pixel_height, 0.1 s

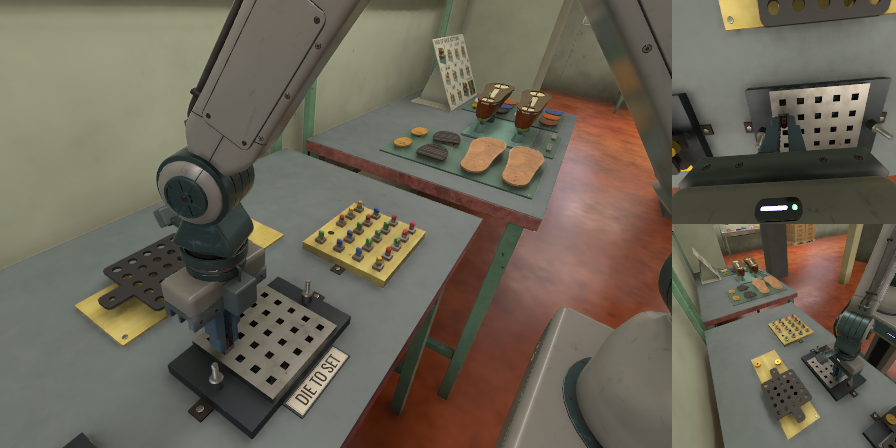R -106 396 320, 0 100 0, 54 0 84, 10. Base. Camera 448, 5 55 83, 100 -9 0

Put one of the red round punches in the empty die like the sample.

R223335052500500500513 B500500500
